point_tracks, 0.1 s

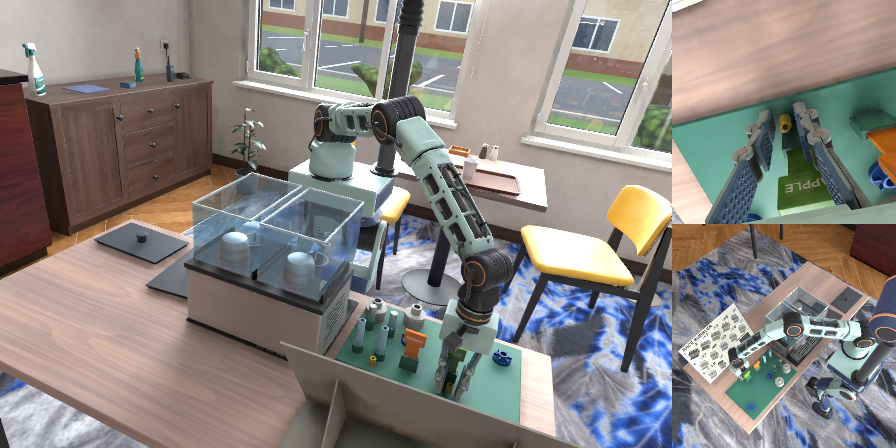R 234 329 894, -11 89 44, -92 -26 29, 25. Base. Camera 691, 11 -89 -44
0: (463.6, 338.6, 0.841)
1: (460.4, 388.1, 0.888)
2: (438.5, 380.0, 0.901)
base: (0.000, 0.000, 0.000)

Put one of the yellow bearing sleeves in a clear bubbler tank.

0: (463.7, 338.4, 0.841)
1: (460.3, 388.0, 0.888)
2: (438.4, 379.8, 0.901)
